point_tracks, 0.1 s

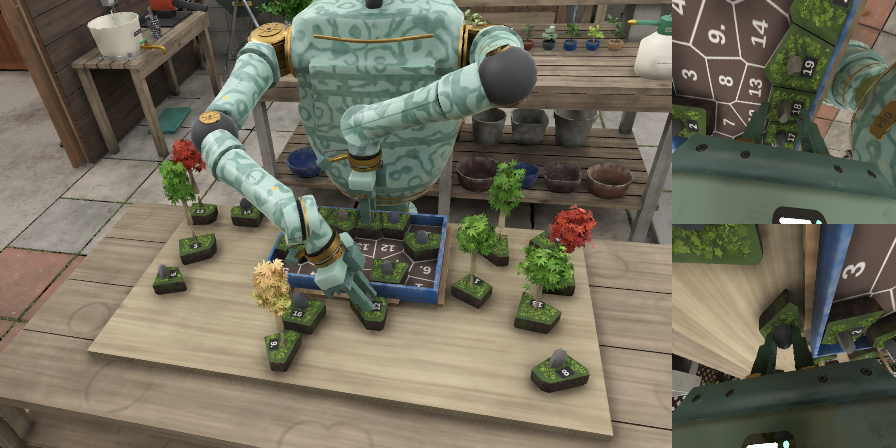R 58 138 990, 57 70 44, 19 -63 75, 21. L 70 -28 1164, 9 78 62, 24 -62 74, 40. Base. Camera 794, -9 -78 -62
0: (329.2, 254.2, 0.938)
1: (364.9, 306.0, 0.975)
2: (368.1, 289.6, 1.006)
10: (364.3, 163.5, 1.089)
11: (370.0, 202.0, 1.186)
12: (364.7, 218.8, 1.141)
base: (0.000, 0.000, 0.000)

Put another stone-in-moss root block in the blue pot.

0: (329.2, 254.4, 0.938)
1: (365.7, 302.0, 0.983)
2: (367.3, 294.1, 0.998)
10: (364.9, 153.7, 1.065)
11: (370.8, 193.8, 1.163)
12: (365.4, 210.6, 1.118)
